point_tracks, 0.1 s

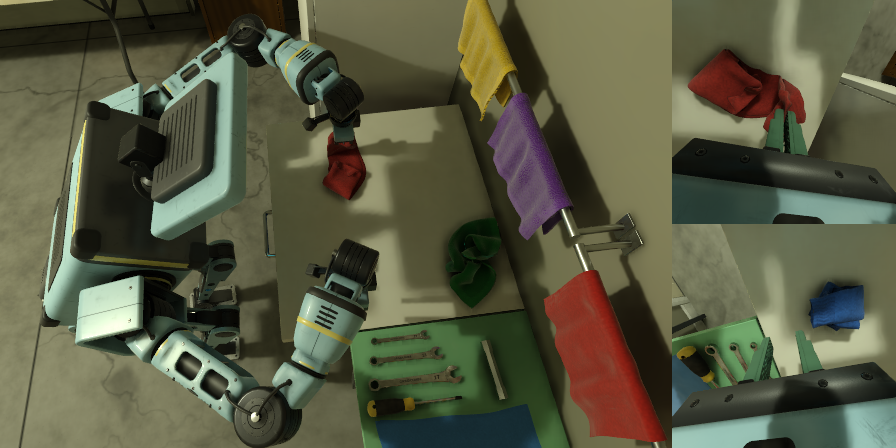R 39 165 1024, 1 46 89, -8 -89 46, 33. L 12 -237 1213, -2 21 98, -12 -97 20, 4. Base. Camera 1212, -1 -45 -90
0: (353.6, 277.4, 0.917)
1: (353.4, 307.2, 1.012)
2: (351.0, 284.8, 1.036)
10: (341.0, 114.9, 1.096)
11: (338.8, 130.6, 1.215)
12: (339.9, 138.9, 1.210)
base: (0.000, 0.000, 0.000)

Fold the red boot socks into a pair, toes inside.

0: (353.6, 277.4, 0.917)
1: (353.4, 307.2, 1.012)
2: (351.1, 284.8, 1.036)
10: (342.1, 123.8, 1.090)
11: (339.9, 136.4, 1.211)
12: (341.0, 145.6, 1.206)
